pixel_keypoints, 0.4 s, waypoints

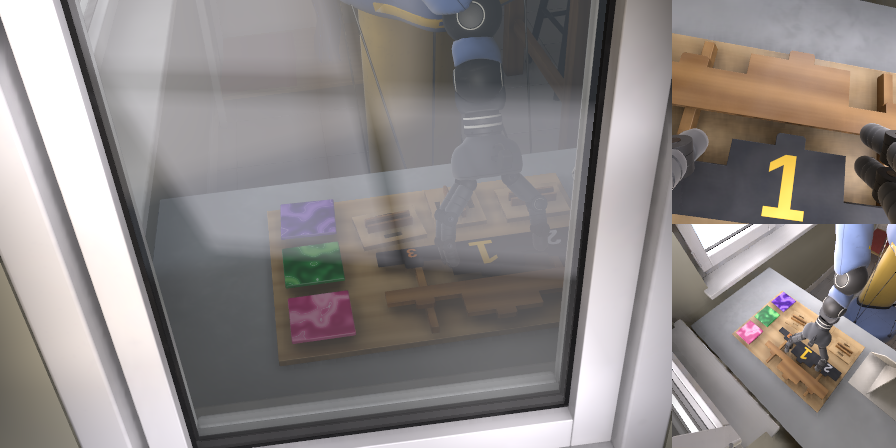R 250 34 1372, 12 98 15, -98 14 -14, 127, tips 0 -76 177, 15 74 178, -15 74 178. Base. Camera 957, -9 -79 -61

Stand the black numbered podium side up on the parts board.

R645442513696542513606562512t500500500i500500500m500500500 B500500500
